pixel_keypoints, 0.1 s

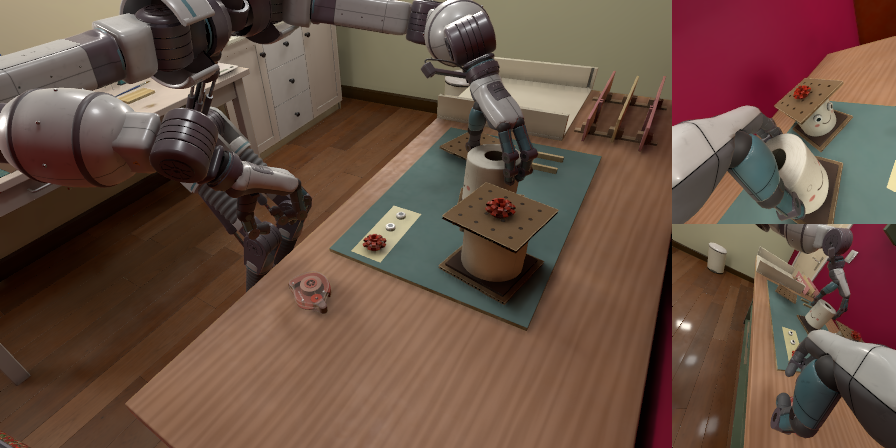R -106 10 808, 9 79 61, 88 -35 31, 18, tips 24 31 133, 25 85 135, 9 54 93. L 320 -123 872, 12 83 54, -40 -46 79, 99, tips 21 3 153, 30 -116 155, 6 -116 155. Base. Camera 1396, -9 -78 -61

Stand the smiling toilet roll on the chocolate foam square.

R431426500435511501452502499t500500500i500499500m500500500 L658327501634401492676423513t500492501i500506501m500503500 B500500500
